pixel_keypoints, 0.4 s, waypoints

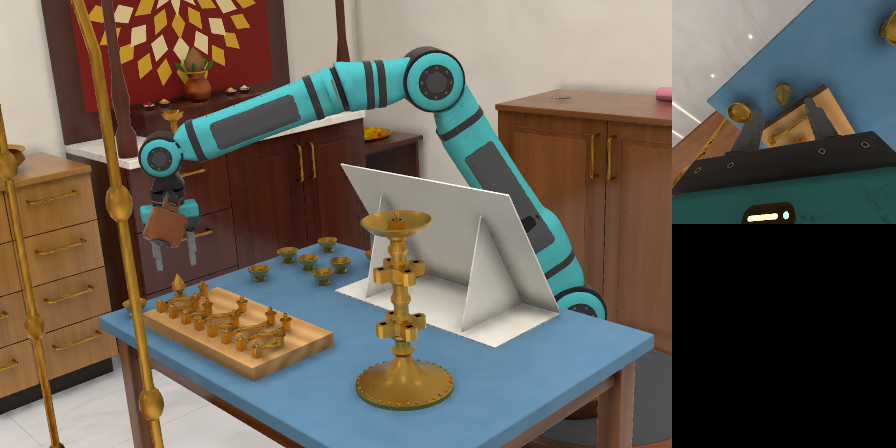R -327 77 1713, 7 95 29, 95 -15 27, 56. Base. Camera 642, -7 -95 -29

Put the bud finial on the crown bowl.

R337525512 B500500500
